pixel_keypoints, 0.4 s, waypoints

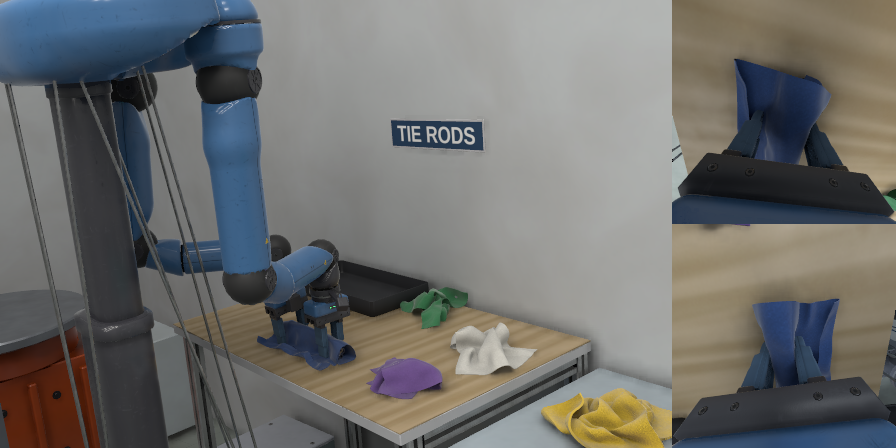R -12 288 1800, 10 97 22, -80 21 -57, 31. L -105 273 1908, 17 94 28, 78 -30 54, 57. Base. Camera 1544, -9 -97 -22

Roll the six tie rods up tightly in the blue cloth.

R489612500502682499486690501 L445601497469657499440678496 B500500500
